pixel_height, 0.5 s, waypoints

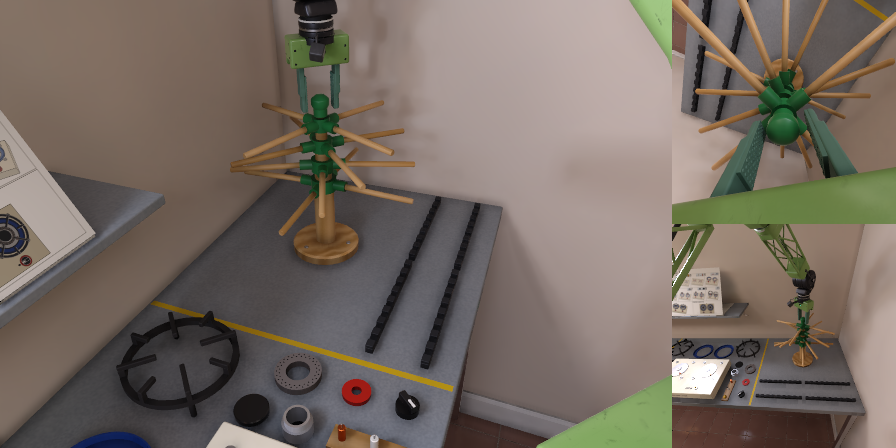R -41 356 975, 0 100 0, -96 0 -29, 51. Base. Camera 688, -1 54 84, 100 3 0

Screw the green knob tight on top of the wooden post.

R319107330500501500460 B500500500
